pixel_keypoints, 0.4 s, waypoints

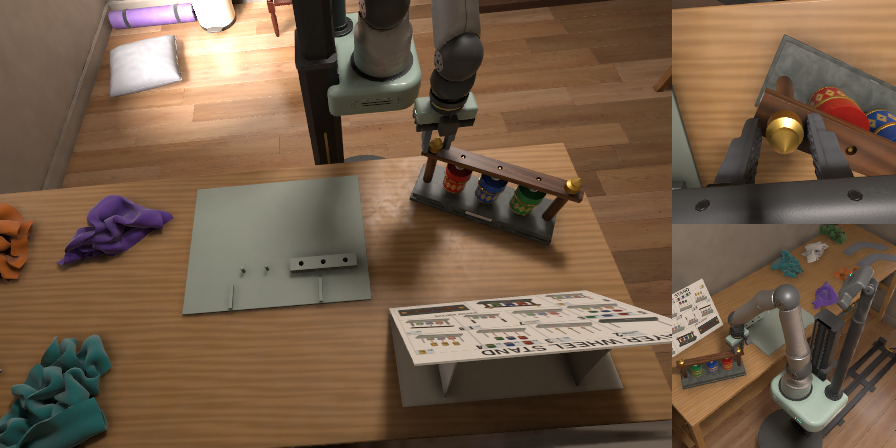R 215 -171 832, 6 47 88, 99 -11 -2, 36. Base. Camera 833, -6 -47 -88

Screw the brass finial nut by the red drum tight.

R609318501588389493608371508
